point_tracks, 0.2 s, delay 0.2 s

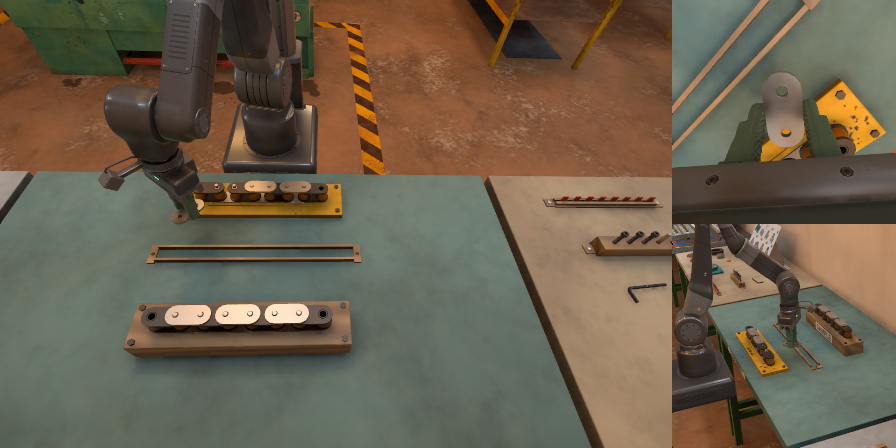R -306 -32 680, -5 60 80, -80 -51 33, 32. Base. Camera 626, 5 -60 -80
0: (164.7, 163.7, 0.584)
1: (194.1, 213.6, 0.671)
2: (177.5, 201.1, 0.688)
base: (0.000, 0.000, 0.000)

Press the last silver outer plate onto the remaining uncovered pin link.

0: (178.4, 148.7, 0.597)
1: (199.2, 196.4, 0.688)
2: (195.4, 190.5, 0.697)
